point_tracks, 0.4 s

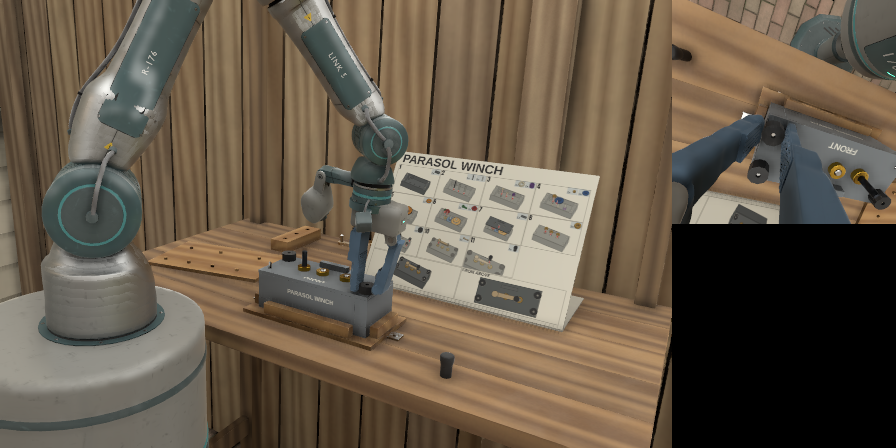R 41 100 1016, -11 94 31, -88 -24 41, 26. Base. Camera 465, 4 -96 -27
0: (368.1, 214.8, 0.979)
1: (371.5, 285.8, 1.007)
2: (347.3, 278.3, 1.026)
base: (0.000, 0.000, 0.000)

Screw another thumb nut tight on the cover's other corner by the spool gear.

0: (369.0, 214.1, 0.981)
1: (367.2, 285.7, 1.005)
2: (362.5, 275.0, 1.043)
